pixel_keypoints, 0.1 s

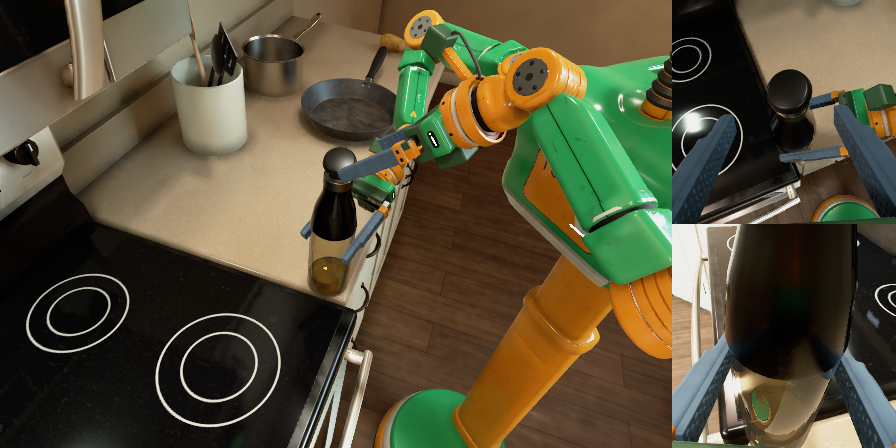R -14 30 720, -59 75 -29, -79 -46 41, 72. L 43 -85 572, -62 17 77, 60 -52 60, 80. Camera 680, 8 -70 -71

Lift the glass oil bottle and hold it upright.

R538448493518550494477516487 L604345513549371509507423509
